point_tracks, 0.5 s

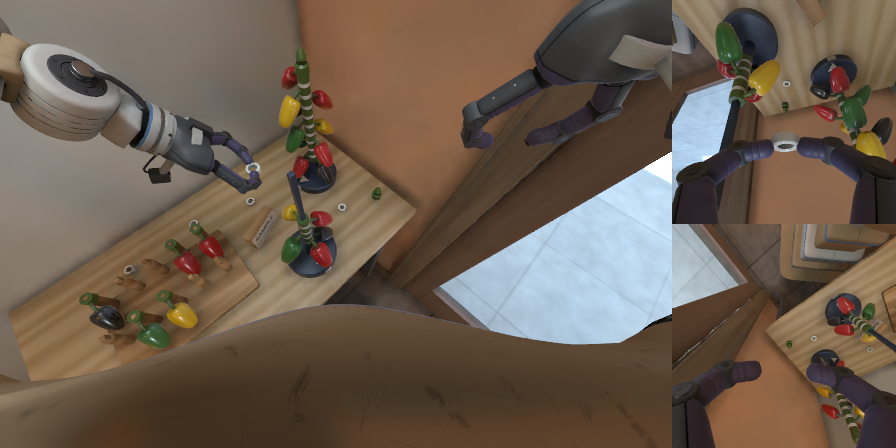R 185 -87 266, -1 30 95, -100 9 -4, 39, tips 0 -28 130, 0 28 130. L -146 -98 442, 52 12 85, -44 -81 39, 20, tips 0 20 130, 0 -17 130. Base. Camera 1436, 0 -45 -89
0: (633.3, 25.3, 0.151)
1: (529.3, 141.7, 0.267)
2: (477.2, 145.6, 0.264)
3: (0.000, -0.028, 0.130)
4: (0.000, 0.028, 0.130)
10: (186.4, 142.4, 0.340)
11: (251.4, 161.3, 0.449)
12: (258.2, 176.9, 0.434)
13: (0.000, 0.020, 0.130)
14: (0.000, -0.017, 0.130)
base: (0.000, 0.000, 0.000)

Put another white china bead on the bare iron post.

0: (634.7, 25.7, 0.151)
1: (530.2, 141.9, 0.267)
2: (477.8, 145.7, 0.265)
10: (201.0, 116.8, 0.263)
11: (281.4, 157.8, 0.363)
12: (284.0, 170.5, 0.352)
13: (0.000, 0.008, 0.123)
14: (0.000, 0.000, 0.121)
